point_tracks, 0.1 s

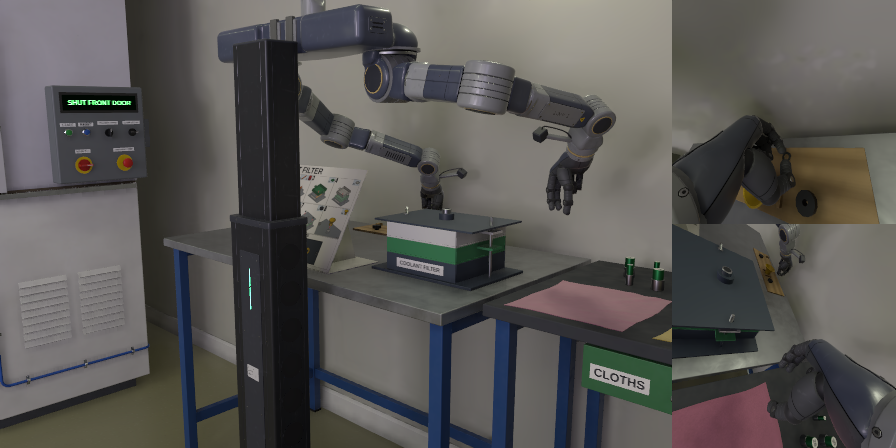R 520 -40 1431, 1 99 17, -2 -17 98, 52, tips 15 13 124, 23 80 126, 7 80 125, -10 41 66, -22 40 59. L 339 -13 2076, 2 98 19, -26 19 -95, 3, tips 18 -33 106, 19 -58 108, 6 -45 64, -10 -41 58, -22 -41 52. Base. Camera 1270, -1 -99 -17
0: (562.5, 153.5, 1.410)
1: (565.9, 207.9, 1.395)
2: (554.1, 203.4, 1.466)
3: (0.015, 0.013, 0.124)
4: (0.023, 0.080, 0.126)
5: (0.007, 0.080, 0.125)
6: (-0.010, 0.041, 0.066)
7: (-0.022, 0.040, 0.059)
10: (436.3, 183.7, 2.052)
11: (435.5, 219.8, 2.065)
12: (436.2, 218.5, 2.087)
13: (0.018, -0.033, 0.106)
14: (0.019, -0.058, 0.108)
15: (0.006, -0.045, 0.064)
16: (-0.010, -0.041, 0.058)
17: (-0.022, -0.041, 0.052)
base: (0.000, 0.000, 0.000)

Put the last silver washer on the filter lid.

0: (562.5, 153.6, 1.410)
1: (566.0, 208.0, 1.395)
2: (554.2, 203.5, 1.466)
3: (0.015, 0.014, 0.124)
6: (-0.010, 0.041, 0.065)
7: (-0.021, 0.040, 0.058)
10: (436.4, 178.1, 2.038)
11: (435.4, 214.4, 2.051)
12: (436.3, 213.4, 2.069)
13: (0.018, -0.036, 0.105)
14: (0.019, -0.055, 0.106)
17: (-0.021, -0.040, 0.053)
